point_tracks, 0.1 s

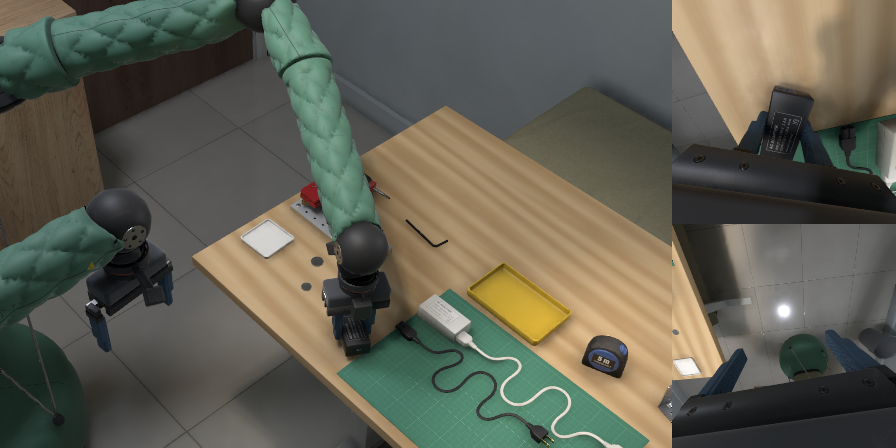R -301 143 1364, -4 71 70, -64 52 -56, 110. L 29 189 1631, -6 72 69, 97 -13 21, 44. Camera 1310, 4 -71 -70
0: (125.0, 264.0, 1.280)
1: (167.0, 293.7, 1.401)
2: (100.7, 343.7, 1.328)
10: (356.3, 283.3, 1.549)
11: (368.5, 325.6, 1.638)
12: (333.9, 331.0, 1.625)

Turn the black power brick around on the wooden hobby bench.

0: (124.9, 264.0, 1.280)
1: (166.8, 293.7, 1.401)
2: (100.6, 343.8, 1.328)
10: (354.2, 282.2, 1.550)
11: (364.5, 328.2, 1.633)
12: (334.4, 325.7, 1.634)
